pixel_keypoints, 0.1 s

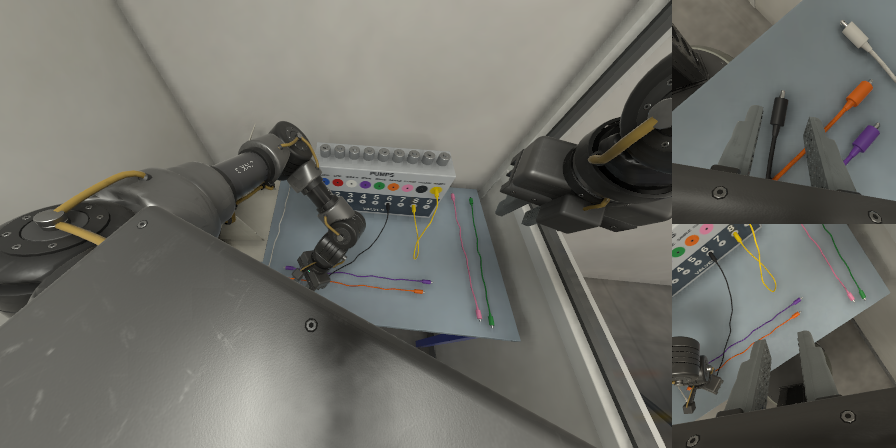R 255 -17 313, 16 23 96, 88 40 -25, 25. L -115 200 720, -50 65 57, -47 -76 46, 36. Base. Head 28 58. Camera 1609, 0 -53 -85

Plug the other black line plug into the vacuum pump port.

R764423500 L478565514459588506464605516 B500500500 E500499
